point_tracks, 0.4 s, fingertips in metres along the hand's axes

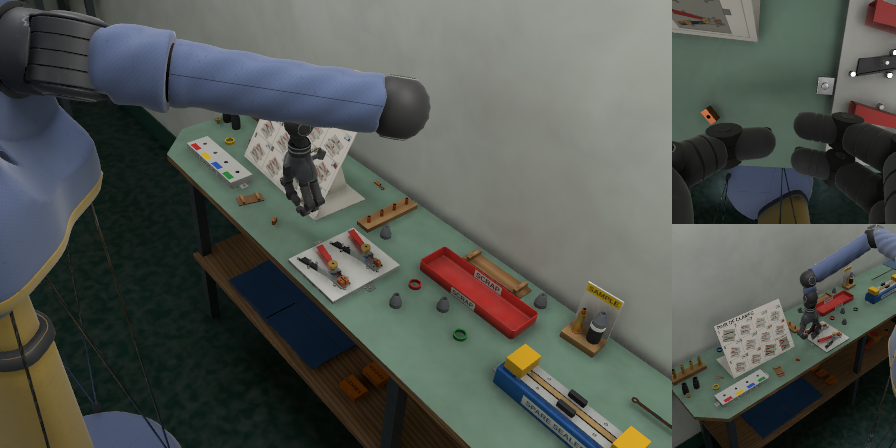R -98 -48 1736, -2 78 63, 62 50 -60, 12, tips 0 -18 158, 15 16 160, -15 17 160. Base. Camera 1163, 2 -78 -63
0: (298.9, 169.5, 1.661)
1: (296.2, 203.0, 1.746)
2: (303.0, 208.6, 1.726)
3 thumb: (0.000, -0.018, 0.158)
4 index: (0.015, 0.016, 0.160)
5 middle: (-0.015, 0.017, 0.160)
base: (0.000, 0.000, 0.000)

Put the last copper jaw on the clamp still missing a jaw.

0: (274.2, 165.7, 1.703)
1: (270.8, 199.8, 1.783)
2: (281.0, 202.6, 1.774)
